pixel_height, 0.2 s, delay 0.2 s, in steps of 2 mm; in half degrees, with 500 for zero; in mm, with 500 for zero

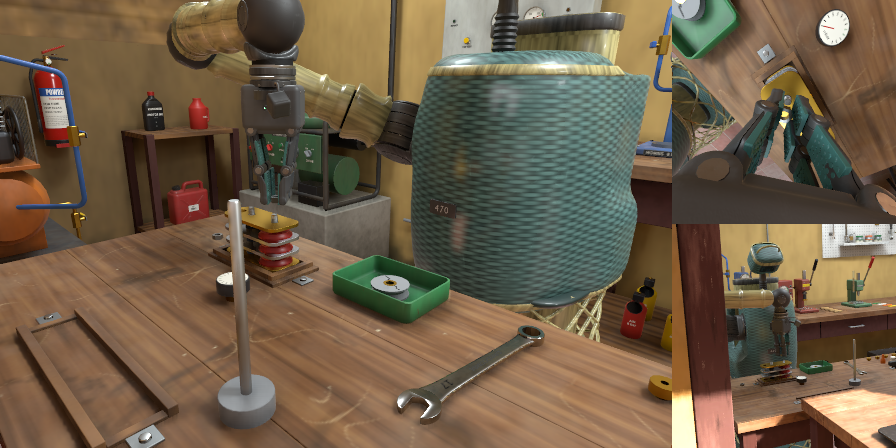R -87 149 643, -1 100 0, -100 -1 7, 12. Camera 1075, 0 30 95, 100 0 0

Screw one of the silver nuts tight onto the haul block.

R275190461500500499488
